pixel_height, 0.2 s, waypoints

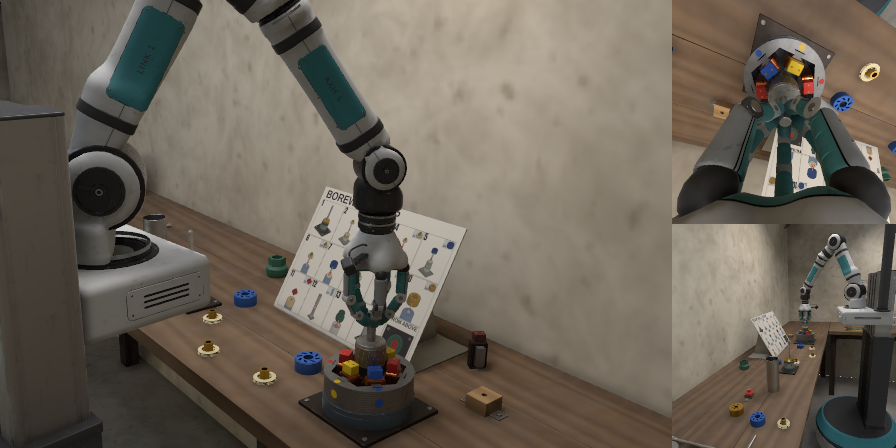R 70 465 1060, 0 100 1, -15 -1 99, 9, tips 0 -12 146, 13 -4 147, 8 11 147, -7 10 147, -11 -4 146. Base. Camera 638, 1 28 96, 100 -2 0

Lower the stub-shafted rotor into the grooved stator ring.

R371315172500500500491t500514491i480507486m487482486r513484487l518506487
